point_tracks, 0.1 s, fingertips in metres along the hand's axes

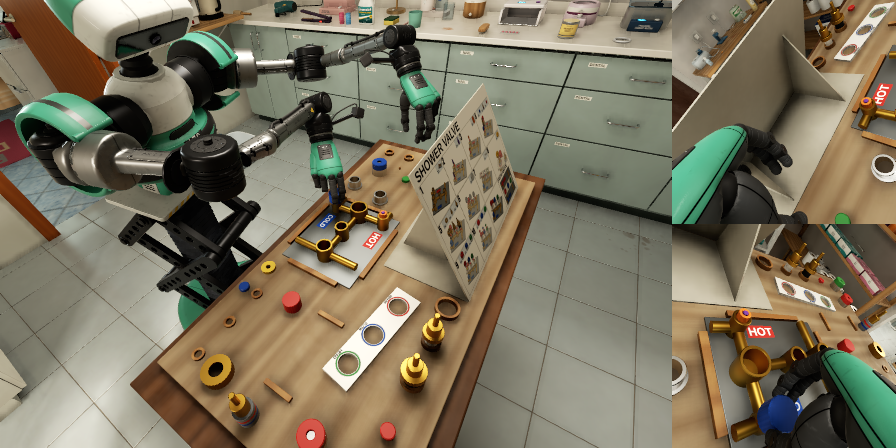R 1 -80 846, 9 72 69, 17 67 -72, 29, tips 13 24 124, 24 67 125, 6 68 125, -10 43 56, -22 42 50. L 197 -234 824, 8 72 69, -42 -60 68, 47, tips 15 -16 125, 24 -78 125, 6 -78 125, -10 -40 66, -21 -39 60. Base. Camera 604, -8 -72 -69
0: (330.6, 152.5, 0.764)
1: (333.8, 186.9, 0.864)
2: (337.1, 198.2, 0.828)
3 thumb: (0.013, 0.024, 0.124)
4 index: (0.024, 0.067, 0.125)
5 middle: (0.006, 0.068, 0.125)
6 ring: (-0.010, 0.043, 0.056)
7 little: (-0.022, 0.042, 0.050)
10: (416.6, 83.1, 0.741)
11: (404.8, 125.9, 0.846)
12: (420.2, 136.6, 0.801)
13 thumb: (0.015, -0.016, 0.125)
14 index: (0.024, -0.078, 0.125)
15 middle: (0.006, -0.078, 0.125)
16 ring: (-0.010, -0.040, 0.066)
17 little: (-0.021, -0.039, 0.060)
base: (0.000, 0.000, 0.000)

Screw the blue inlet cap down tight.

0: (330.7, 151.9, 0.763)
1: (334.1, 187.9, 0.858)
2: (336.3, 195.9, 0.833)
3 thumb: (0.018, 0.042, 0.120)
4 index: (0.022, 0.056, 0.123)
5 middle: (0.005, 0.059, 0.122)
7 little: (-0.022, 0.041, 0.051)
10: (416.5, 83.0, 0.741)
11: (404.8, 125.8, 0.846)
12: (420.2, 136.6, 0.801)
13 thumb: (0.015, -0.016, 0.124)
14 index: (0.023, -0.078, 0.125)
17 little: (-0.021, -0.039, 0.059)
